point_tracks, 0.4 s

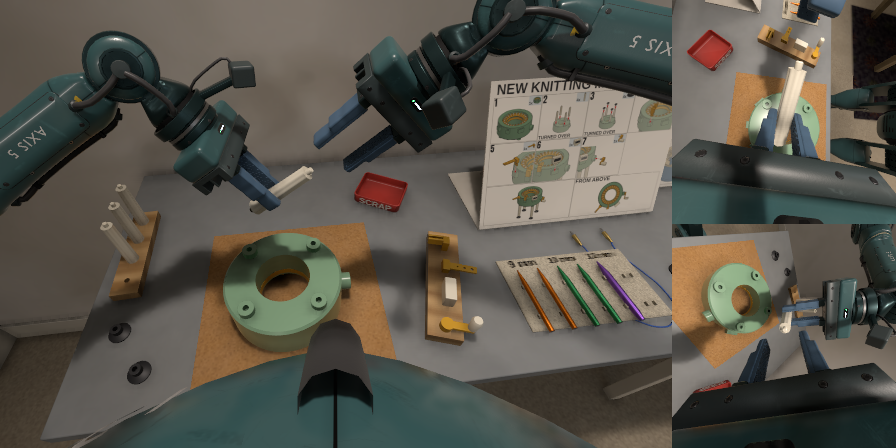R 3 -91 399, -73 45 52, -69 -44 -58, 42. L -90 -42 451, 58 55 60, 1 74 -68, 20. Base. Head 0 49. Camera 551, 0 -66 -75
0: (422.8, 82.6, 0.336)
1: (354.1, 162.2, 0.417)
2: (319.4, 133.2, 0.381)
10: (197.6, 130.1, 0.379)
11: (268.0, 202.8, 0.437)
12: (271.8, 183.1, 0.465)
base: (0.000, 0.000, 0.000)
head: (-0.001, 0.854)

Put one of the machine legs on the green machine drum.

0: (422.9, 82.5, 0.336)
1: (354.1, 162.1, 0.417)
2: (319.5, 133.1, 0.380)
10: (218.7, 128.6, 0.378)
11: (291.4, 196.1, 0.436)
12: (293.5, 181.0, 0.457)
